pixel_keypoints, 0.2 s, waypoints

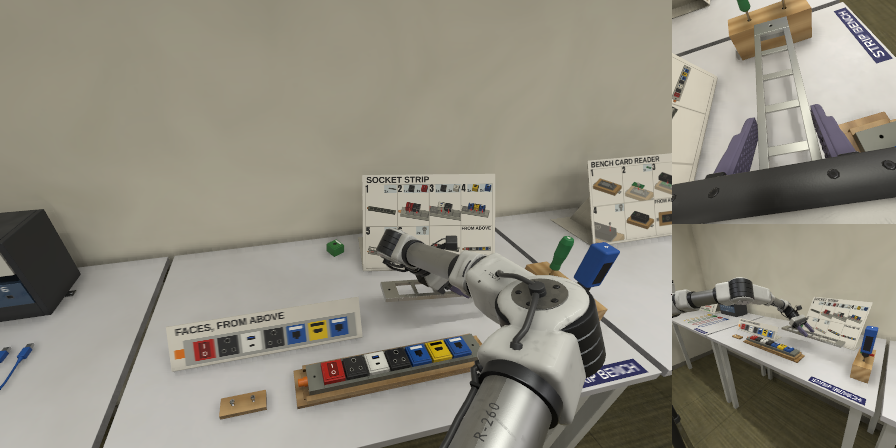R 311 148 770, 81 44 38, 11 52 -84, 58. Base. Camera 645, 0 -85 -53

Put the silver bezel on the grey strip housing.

R589559499617573494629601505 B499501500
